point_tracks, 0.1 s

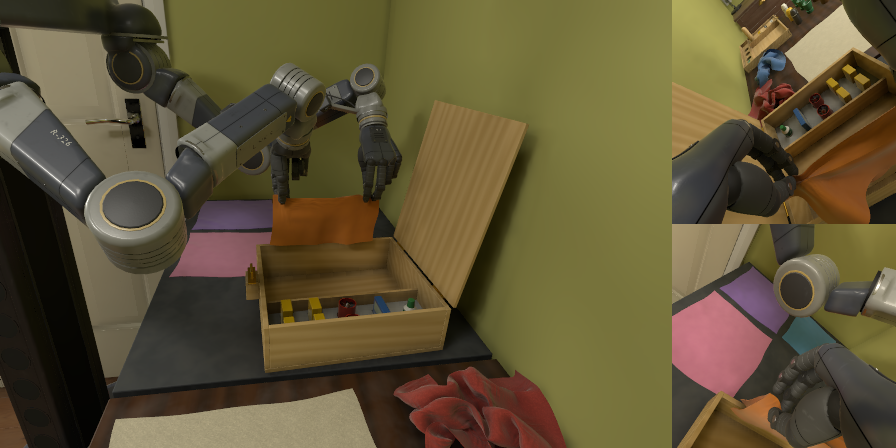R -107 -57 767, -5 91 40, -21 -40 89, 5, tips 17 35 123, 23 64 124, 6 46 125, -10 43 56, -22 41 51. L 69 -62 801, -5 91 40, -22 -41 89, 0, tips 16 -44 122, 24 -55 125, 5 -54 124, -10 -43 56, -22 -42 51. Base. Camera 469, 5 -91 -40
0: (280.7, 134.2, 0.718)
1: (281.9, 196.7, 0.756)
2: (280.8, 192.6, 0.778)
3: (0.017, 0.035, 0.123)
4: (0.023, 0.064, 0.124)
5: (0.006, 0.046, 0.125)
6: (-0.010, 0.043, 0.056)
7: (-0.022, 0.041, 0.051)
10: (373.3, 135.6, 0.752)
11: (366.6, 191.7, 0.810)
12: (369.4, 194.9, 0.792)
13: (0.016, -0.044, 0.122)
14: (0.024, -0.055, 0.125)
15: (0.005, -0.054, 0.124)
16: (-0.010, -0.043, 0.056)
17: (-0.022, -0.042, 0.051)
base: (0.000, 0.000, 0.000)

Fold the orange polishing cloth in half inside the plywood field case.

0: (281.5, 145.7, 0.713)
1: (282.3, 207.8, 0.752)
2: (281.3, 204.2, 0.770)
3: (0.016, 0.041, 0.122)
5: (0.006, 0.042, 0.123)
6: (-0.010, 0.042, 0.056)
7: (-0.021, 0.041, 0.051)
10: (374.3, 147.0, 0.749)
11: (367.7, 202.6, 0.807)
12: (370.5, 206.0, 0.789)
13: (0.018, -0.062, 0.114)
14: (0.021, -0.043, 0.120)
15: (0.005, -0.044, 0.119)
16: (-0.010, -0.044, 0.056)
